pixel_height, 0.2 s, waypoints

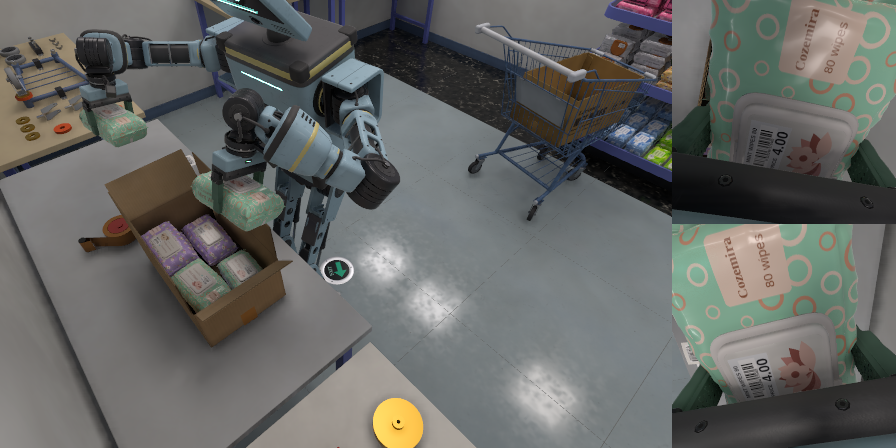R -657 670 1028, -11 98 -14, -63 -18 -75, 95. L -225 629 664, -20 95 -23, -62 -30 -72, 97. Base. Camera 1098, -1 73 68, 100 1 0

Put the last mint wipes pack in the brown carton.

R113124430500500500496 L237198471500500500496 B503531477
